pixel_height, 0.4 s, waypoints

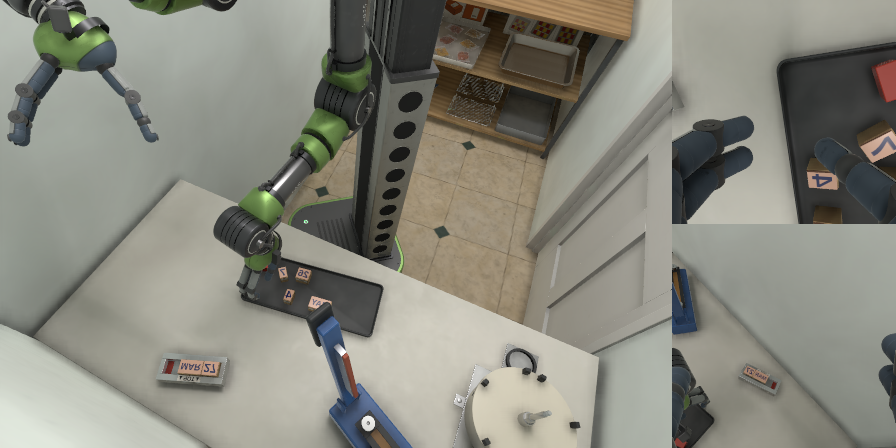R -330 354 381, 11 58 -80, -88 -31 -35, 126, tips 0 -75 146, 12 74 147, -12 74 147. L -171 809 367, -17 96 -24, 49 30 82, 42, tips 0 30 145, 12 -29 146, -12 -29 146. Base. Camera 896, 1 83 55, 100 -1 0

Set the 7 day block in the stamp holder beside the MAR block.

R087131542 L281261086514426518499t500499500i500500500m500500500 B500500499
